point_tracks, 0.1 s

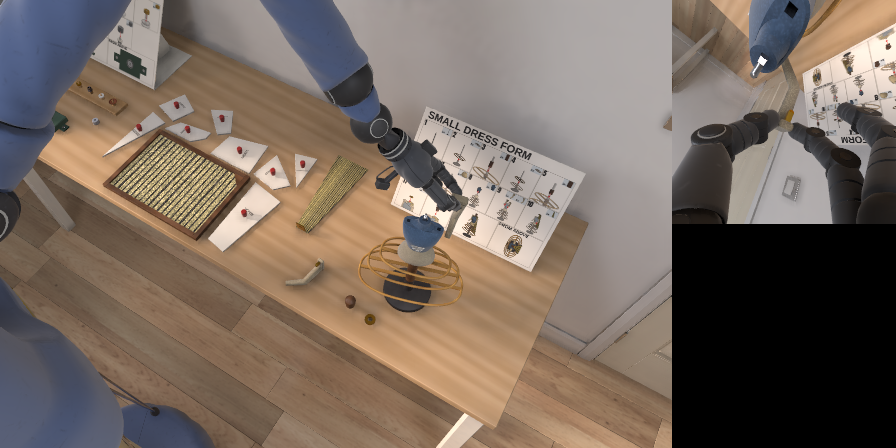R 238 -53 1157, 66 50 56, -13 -66 74, 37, tips 0 -16 177, 15 71 178, -15 16 180. Base. Camera 2087, 0 -53 -85
0: (416.1, 165.2, 1.089)
1: (453.7, 206.0, 1.135)
2: (445.8, 188.8, 1.178)
3: (0.000, -0.016, 0.177)
4: (0.015, 0.071, 0.178)
5: (-0.015, 0.016, 0.180)
base: (0.000, 0.000, 0.000)

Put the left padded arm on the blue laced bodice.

0: (410.0, 177.2, 1.084)
1: (451.0, 216.3, 1.122)
2: (447.5, 203.3, 1.155)
3: (0.000, -0.006, 0.173)
5: (-0.015, -0.002, 0.173)
